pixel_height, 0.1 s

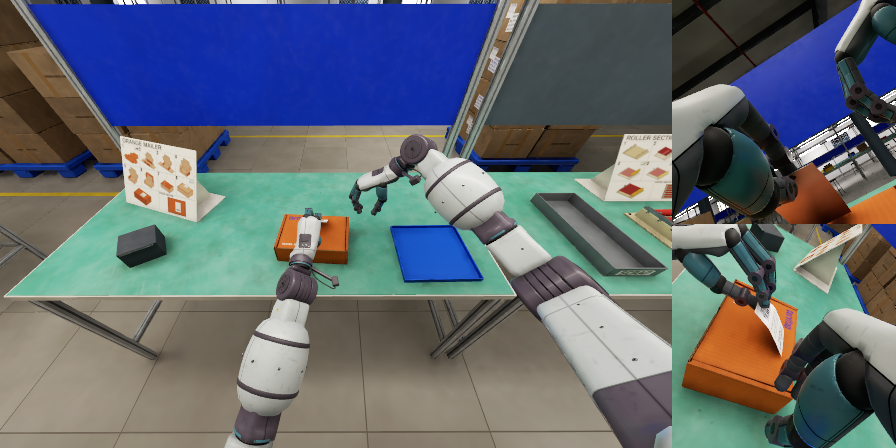R 108 520 594, -4 100 -4, -97 -3 24, 30, tips 21 33 154, 30 83 154, 6 84 154. L -69 532 542, 5 47 88, -1 88 -47, 0, tips 22 -49 152, 30 -65 154, 5 -65 153. Base. Head 0 45. Camera 689, 0 71 71, 100 0 0

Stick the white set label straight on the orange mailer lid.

R352208166500500500500t500500500m500500500 L315225144493500500500t500493498i499506498m501504498 B500500500
